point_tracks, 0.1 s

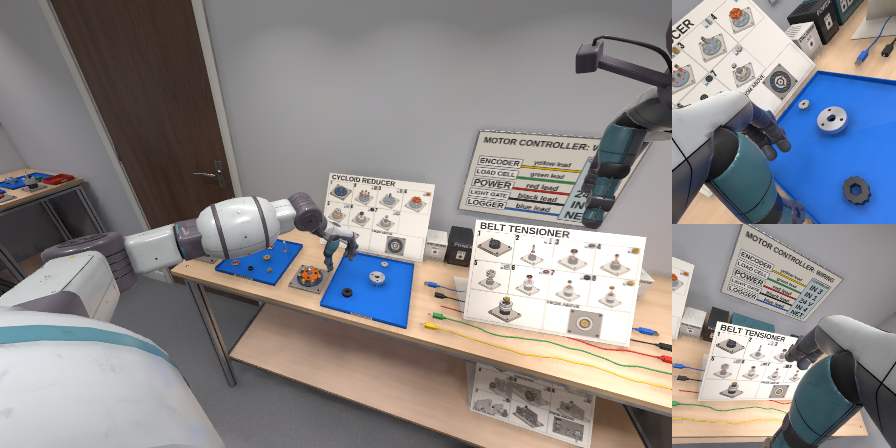R 400 -39 405, 0 85 53, 66 -40 64, 119, tips 21 -13 152, 30 130 154, 6 130 155. L 13 121 883, 1 85 52, -72 37 -58, 64, tips 21 -16 153, 34 -100 155, 9 -100 155. Camera 663, 0 -85 -53
0: (642.8, 114.8, 0.342)
1: (593.3, 214.8, 0.361)
2: (596.0, 184.3, 0.450)
3: (0.021, -0.013, 0.152)
4: (0.030, 0.130, 0.154)
5: (0.006, 0.130, 0.155)
10: (338.7, 229.0, 0.820)
11: (329.6, 264.8, 0.859)
12: (347.4, 253.6, 0.907)
13: (0.021, -0.016, 0.153)
14: (0.034, -0.100, 0.155)
15: (0.009, -0.100, 0.155)

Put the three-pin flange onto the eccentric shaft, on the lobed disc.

0: (643.8, 114.5, 0.341)
1: (594.0, 214.8, 0.360)
2: (596.5, 184.2, 0.449)
10: (356.6, 229.9, 0.816)
11: (346.6, 265.8, 0.854)
12: (363.3, 254.3, 0.904)
15: (0.009, -0.101, 0.155)
